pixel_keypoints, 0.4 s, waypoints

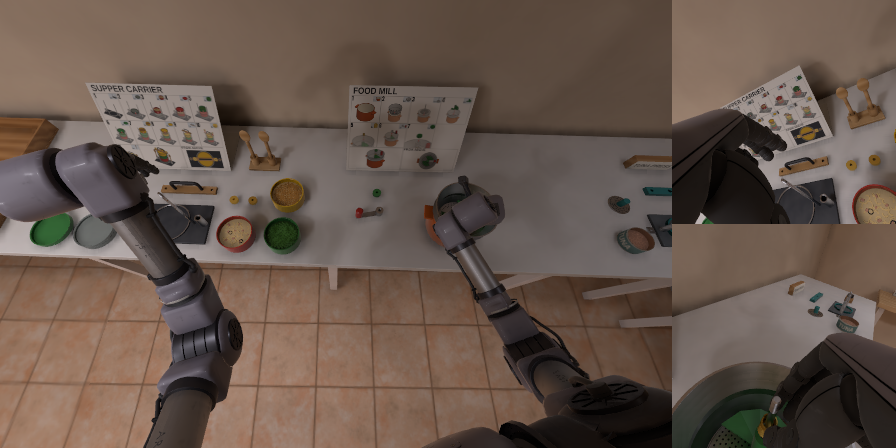R 411 -52 798, -2 4 100, 99 -16 3, 14, tips 15 31 125, 22 61 126, 5 60 125, -12 43 56, -28 41 51. L -374 -61 539, 0 40 92, 35 86 -38, 96, tips 15 12 123, 26 -105 124, 5 -106 125, -16 -106 122, -40 -102 103. Base. Camera 880, 0 -40 -92

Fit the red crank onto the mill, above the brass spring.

R663453401623466415643458418t500487499i501514499m500515500r500499507l500499504 L268397500 B500500500
